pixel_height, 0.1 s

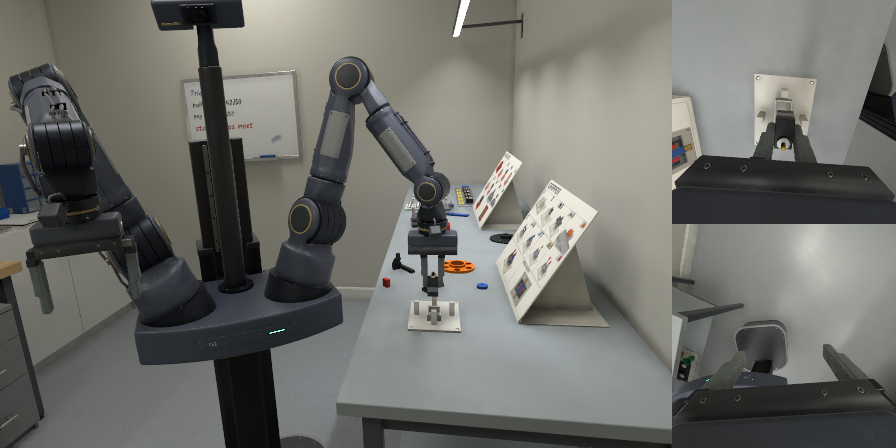R -380 252 642, 0 100 0, -95 0 -32, 110. L 206 415 1029, 0 100 0, -98 0 21, 24. Base. Camera 511, -1 25 97, 100 6 0

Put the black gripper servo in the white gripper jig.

R092296258 L432284088500500500477 B500500500
